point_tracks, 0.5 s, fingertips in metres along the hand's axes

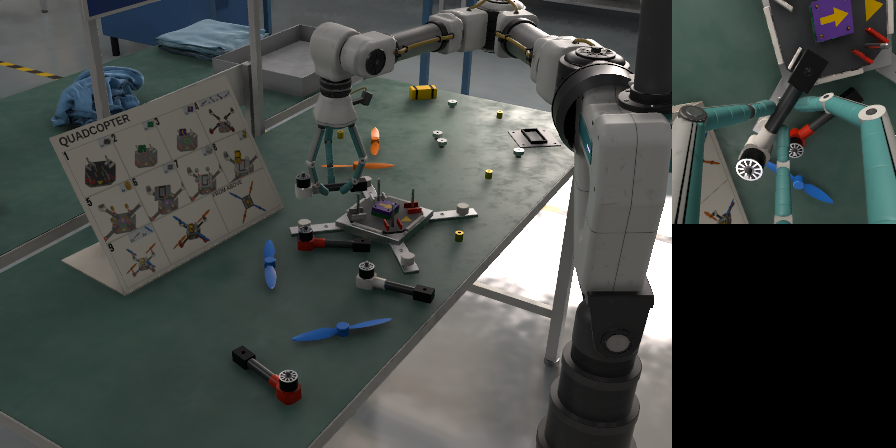R -5 -74 1608, -2 85 53, 20 52 -83, 24, tips 0 -16 199, 17 8 199, -17 9 199. Base. Camera 817, 0 -87 -49
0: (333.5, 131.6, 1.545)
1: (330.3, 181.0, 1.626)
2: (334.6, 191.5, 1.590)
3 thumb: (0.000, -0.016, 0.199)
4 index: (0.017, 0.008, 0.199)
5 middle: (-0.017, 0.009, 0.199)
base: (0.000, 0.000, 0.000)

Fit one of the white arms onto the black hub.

0: (334.6, 139.3, 1.549)
1: (331.0, 189.1, 1.626)
2: (333.9, 196.5, 1.603)
3 thumb: (0.000, -0.010, 0.198)
4 index: (0.015, 0.004, 0.198)
5 middle: (-0.015, 0.005, 0.198)
